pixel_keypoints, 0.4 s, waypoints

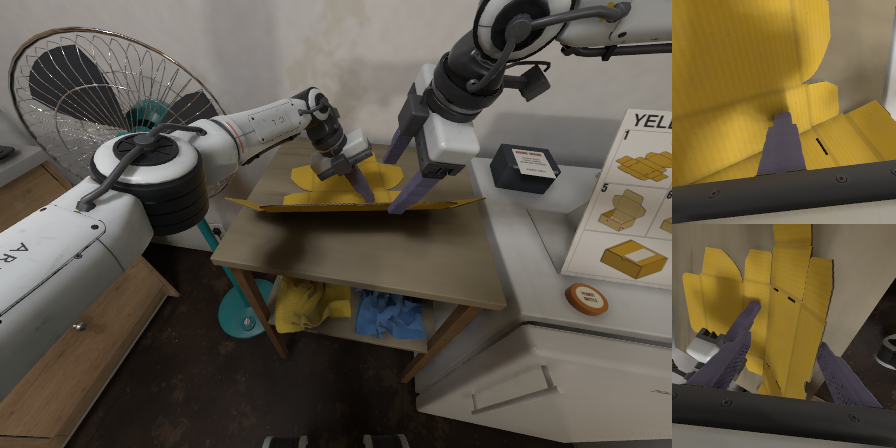R 100 -73 430, -18 39 91, 1 92 -39, 90. L 84 -69 629, 52 56 64, 85 -36 -38, 0. Base. Head -1 48. Camera 1285, 0 -67 -74

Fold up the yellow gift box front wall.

R588294526552349516557420525 L508411506535460504528465504 B500500500
